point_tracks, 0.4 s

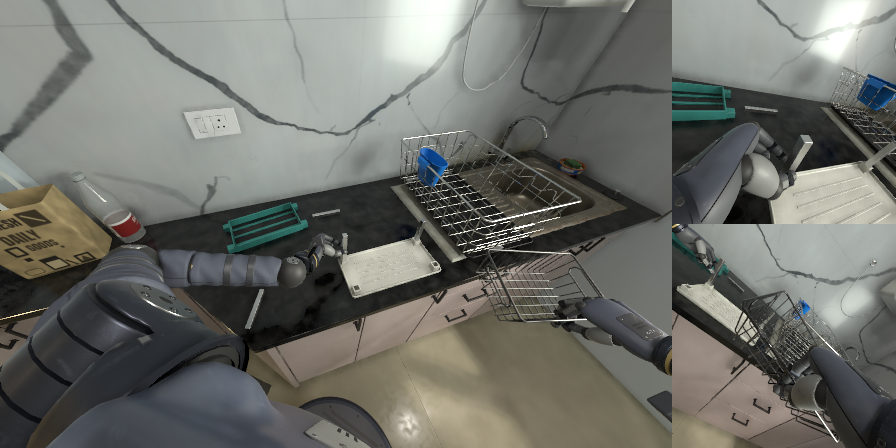R 472 210 470, 1 46 89, -25 -86 45, 0, tips 14 51 122, 21 47 124, 4 52 126, -12 46 120, -26 49 109. L 19 78 723, 78 22 58, 31 68 -67, 3, tips 16 -33 124, 16 -57 125, 6 -45 62, -11 -43 56, -22 -42 51. Base. Head 30 46. Camera 845, 0 -70 -72
0: (625.0, 318.1, 0.364)
1: (563.1, 328.0, 0.466)
2: (556.4, 317.9, 0.475)
3: (0.014, 0.051, 0.122)
4: (0.021, 0.047, 0.124)
5: (0.004, 0.052, 0.126)
6: (-0.012, 0.046, 0.120)
7: (-0.026, 0.049, 0.109)
10: (309.4, 241.0, 0.654)
11: (342.2, 250.0, 0.716)
12: (339.9, 244.7, 0.731)
13: (0.016, -0.033, 0.124)
14: (0.016, -0.057, 0.125)
15: (0.006, -0.045, 0.062)
16: (-0.011, -0.043, 0.056)
17: (-0.022, -0.042, 0.051)
base: (0.000, 0.000, 0.000)
head: (0.532, 0.800)

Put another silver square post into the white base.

0: (625.5, 318.3, 0.363)
1: (563.2, 327.8, 0.465)
2: (556.6, 317.8, 0.474)
3: (0.016, 0.061, 0.118)
4: (0.021, 0.043, 0.123)
5: (0.004, 0.048, 0.123)
6: (-0.012, 0.045, 0.120)
7: (-0.027, 0.050, 0.109)
10: (309.7, 241.2, 0.650)
11: (342.5, 249.1, 0.715)
12: (340.5, 244.3, 0.727)
13: (0.015, -0.040, 0.122)
14: (0.017, -0.050, 0.123)
15: (0.006, -0.045, 0.064)
16: (-0.011, -0.043, 0.057)
17: (-0.022, -0.042, 0.052)
base: (0.000, 0.000, -0.001)
head: (0.529, 0.799)
